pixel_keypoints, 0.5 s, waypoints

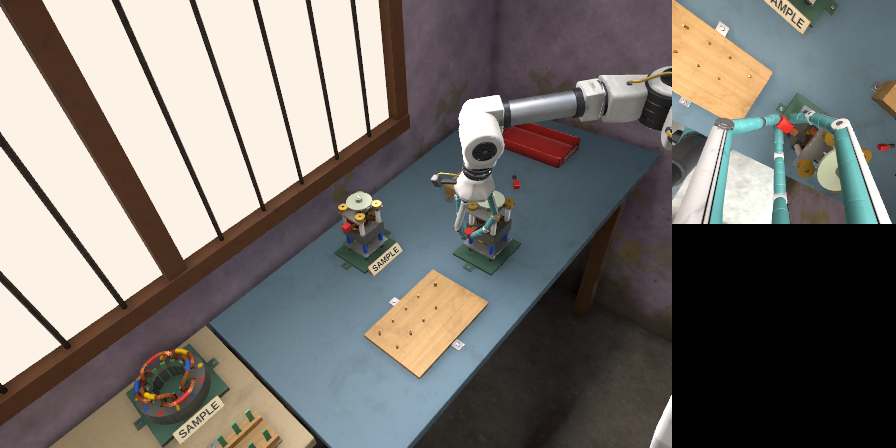R 321 19 1181, 11 64 76, 64 -63 44, 15, tips 0 -13 200, 12 7 199, -15 -2 198. Base. Camera 1004, -15 -72 -68

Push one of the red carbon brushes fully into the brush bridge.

R633463497626517500629509494t500506499i496502499m505500499 B500500500
